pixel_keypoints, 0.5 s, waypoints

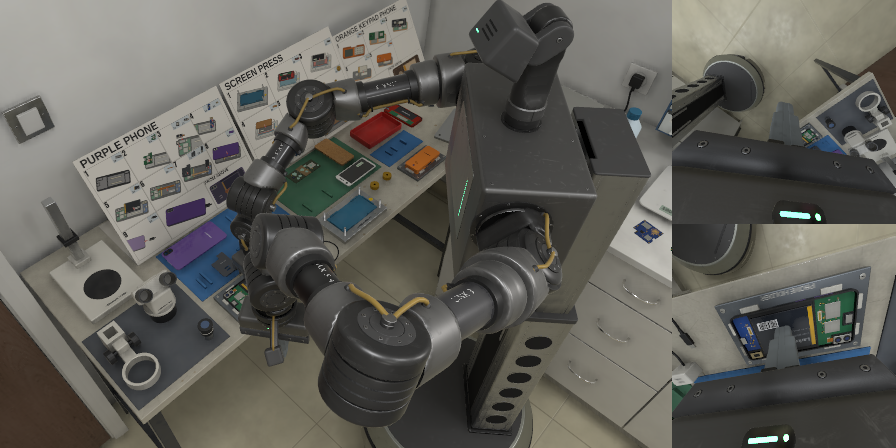R -184 134 1366, 0 66 75, -70 54 -48, 0. L -94 214 957, 0 66 75, -99 -13 11, 0. Base. Camera 1967, 0 -66 -75

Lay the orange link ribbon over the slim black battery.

R445439558453484556445492554 L438628500438683500449686500 B500500500
